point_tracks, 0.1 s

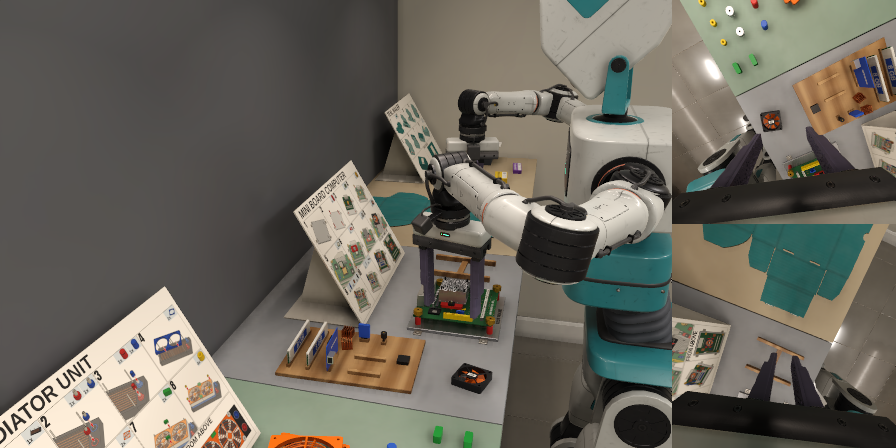R 352 -61 1679, 3 93 36, 100 0 -10, 26. L 212 146 1166, 8 90 42, -82 -18 54, 80. Base. Camera 722, -3 -93 -36
0: (470.5, 155.6, 1.636)
1: (459.7, 199.9, 1.681)
2: (477.6, 199.8, 1.676)
10: (450.4, 244.3, 1.115)
11: (426.3, 296.0, 1.193)
12: (476.6, 309.5, 1.139)
base: (0.000, 0.000, 0.000)

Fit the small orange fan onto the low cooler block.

0: (469.9, 155.8, 1.637)
1: (459.2, 200.1, 1.681)
2: (477.0, 200.0, 1.677)
10: (449.7, 244.7, 1.116)
11: (425.6, 296.4, 1.193)
12: (475.9, 309.9, 1.139)
base: (-0.012, 0.000, -0.002)
